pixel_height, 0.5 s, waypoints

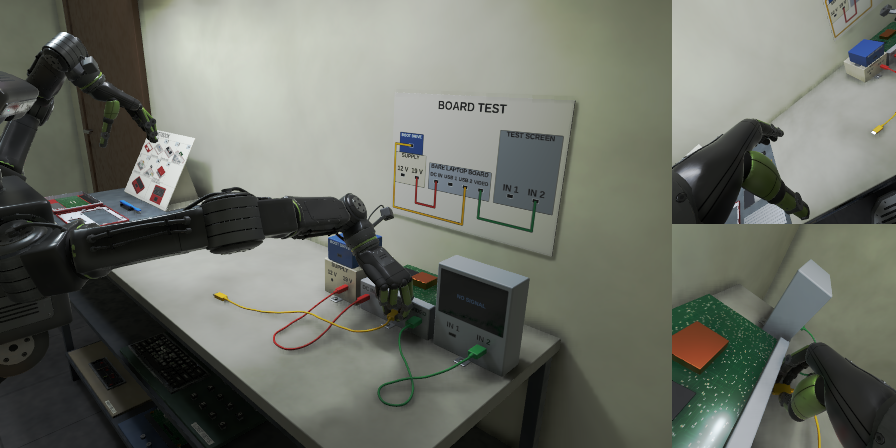R 119 472 874, 8 100 3, 68 -3 -73, 8, tips 6 36 122, 27 55 124, 6 62 126, -9 40 60, -20 38 54. L -493 162 1143, 0 100 0, -74 0 -67, 96, tips 15 12 123, 21 -106 124, 4 -106 125, -13 -107 122, -28 -104 102. Base. Camera 521, 0 31 95, 100 0 0

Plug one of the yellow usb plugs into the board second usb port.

R381316049500507500492t515538478i493482490m500476486r500500500l500500500 L128139359 B500500499
